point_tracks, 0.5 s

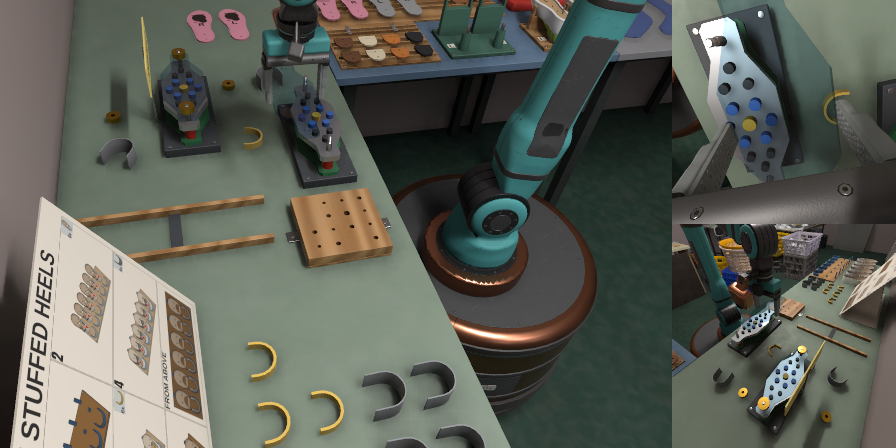R -77 -244 1060, -7 69 72, -96 14 -24, 87. Camera 1512, 7 -69 -72
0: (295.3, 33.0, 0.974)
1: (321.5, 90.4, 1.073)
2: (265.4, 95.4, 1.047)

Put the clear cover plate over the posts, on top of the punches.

0: (319.6, 37.7, 1.020)
1: (340.5, 92.1, 1.118)
2: (291.9, 96.8, 1.095)
